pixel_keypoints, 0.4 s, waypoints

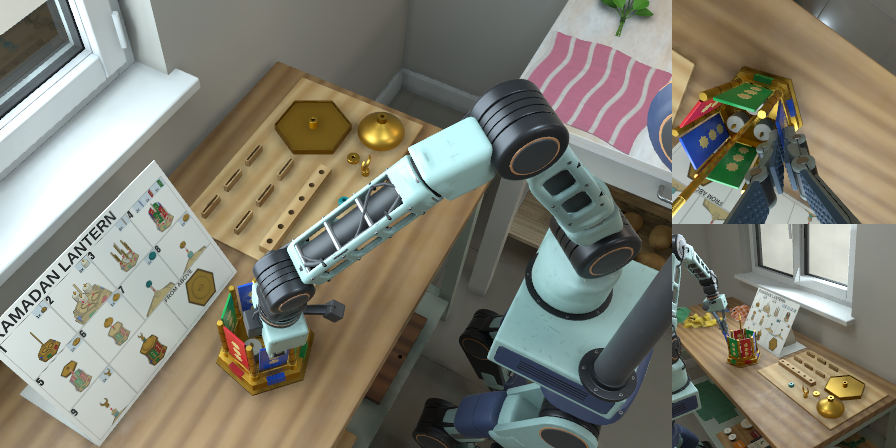R -101 203 1175, -12 46 88, 31 86 -41, 3. Base. Camera 1242, 1 -59 -81

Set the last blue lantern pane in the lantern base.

R442646509437675507439690509 B500500500
